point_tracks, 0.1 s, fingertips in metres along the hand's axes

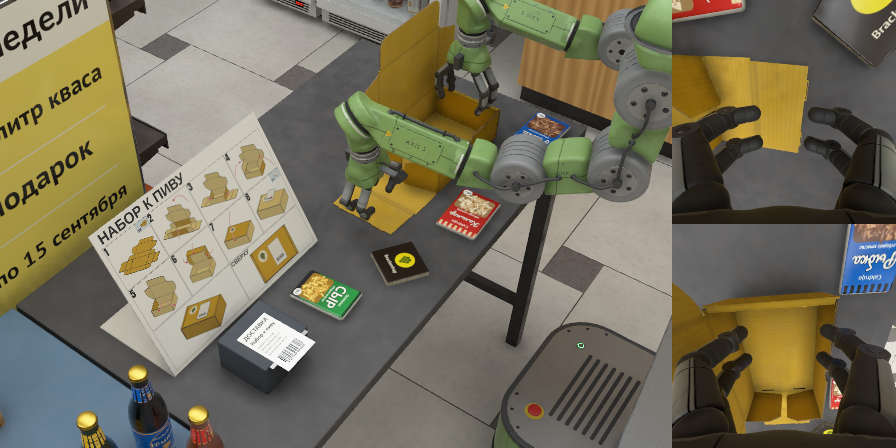R 289 -283 1990, 0 71 70, 76 45 -46, 80, tips 19 -48 147, 18 48 147, -18 48 147, -18 -48 146. L 77 -52 1830, 13 57 81, -59 70 -40, 46, tips 19 31 130, 18 -31 131, -18 -31 131, -18 31 131. Base. Camera 1298, 0 -71 -70
0: (469.1, 51.6, 1.906)
1: (445.3, 88.5, 2.013)
2: (482.4, 105.7, 1.966)
3 thumb: (0.019, -0.048, 0.147)
4 index: (0.018, 0.048, 0.147)
5 middle: (-0.018, 0.048, 0.147)
6 ring: (-0.018, -0.048, 0.146)
10: (366.2, 161.3, 1.733)
11: (363.1, 209.0, 1.817)
12: (381.5, 186.9, 1.843)
13 thumb: (0.019, 0.031, 0.130)
14 index: (0.018, -0.031, 0.131)
15 middle: (-0.018, -0.031, 0.131)
16 ring: (-0.018, 0.031, 0.131)
base: (0.000, 0.000, 0.000)

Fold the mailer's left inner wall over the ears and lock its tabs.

0: (462.3, 63.2, 1.935)
1: (438.5, 99.6, 2.041)
2: (476.0, 115.7, 1.997)
4 index: (0.018, 0.049, 0.147)
10: (359.6, 169.2, 1.744)
11: (357.6, 215.4, 1.830)
12: (375.7, 193.1, 1.855)
15 middle: (-0.018, -0.031, 0.130)
16 ring: (-0.018, 0.030, 0.130)
